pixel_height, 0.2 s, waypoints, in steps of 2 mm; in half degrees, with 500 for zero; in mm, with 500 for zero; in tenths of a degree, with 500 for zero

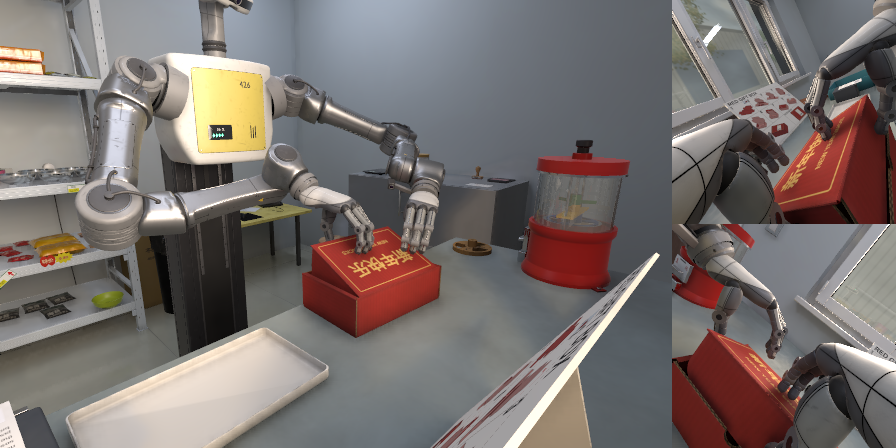R 30 248 751, 25 96 -14, 82 -28 -50, 58, tips 13 14 134, 25 88 135, 7 89 136, -11 84 132. L 154 257 776, -25 89 -37, 10 41 91, 67, tips 12 -11 134, 25 -93 136, 6 -94 135, -12 -94 131. Base. Camera 1165, 0 25 97, 100 0 0

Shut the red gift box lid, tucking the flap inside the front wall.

R349247458500500501497t499502500i500498500m500500499r500500500 L406248453500500500513t498513499i500500500m500500500r500500500 B500500500
